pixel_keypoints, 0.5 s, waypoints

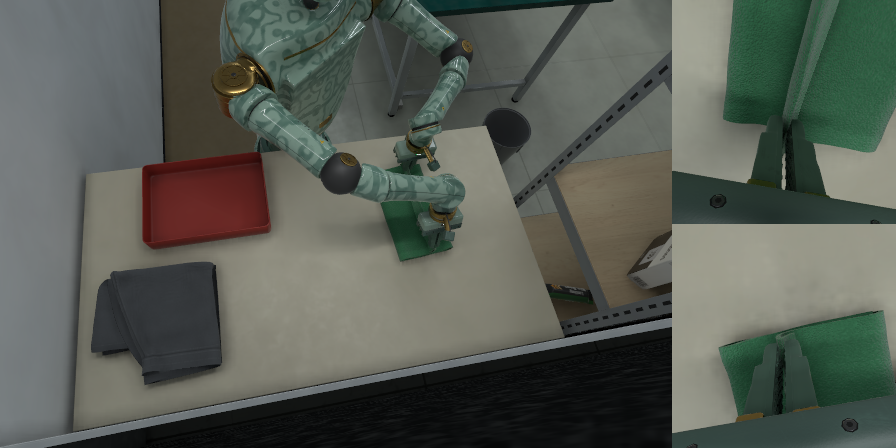R 282 53 1161, 3 65 76, -97 21 -15, 5. L 222 -180 1254, -5 37 93, -97 21 -14, 5. Base. Camera 1136, 6 -37 -93

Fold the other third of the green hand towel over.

R603486510601526509591530508 L579383510565416508576413509 B500500500
